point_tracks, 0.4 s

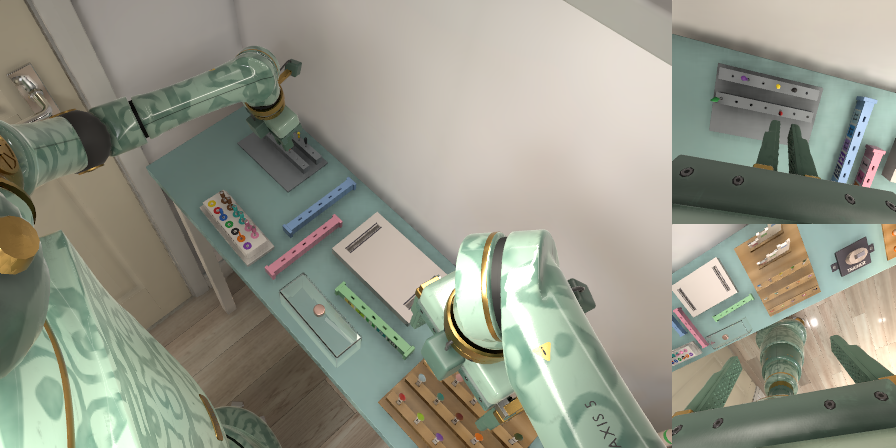R 122 149 568, -1 50 86, 48 76 -44, 110. L -103 -164 1081, 15 38 91, 67 63 -38, 12. Base. Camera 932, 1 -50 -87
0: (479.7, 326.9, 0.464)
1: (417.7, 313.9, 0.596)
2: (489.9, 423.2, 0.539)
10: (267.0, 104.9, 0.971)
11: (288.1, 144.8, 1.075)
12: (277.9, 135.5, 1.087)
base: (0.000, 0.000, 0.000)

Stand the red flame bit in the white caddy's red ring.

0: (479.8, 326.9, 0.464)
1: (417.7, 313.9, 0.596)
2: (489.9, 423.2, 0.540)
10: (271.4, 101.7, 0.983)
11: (291.8, 140.8, 1.087)
12: (281.6, 131.7, 1.099)
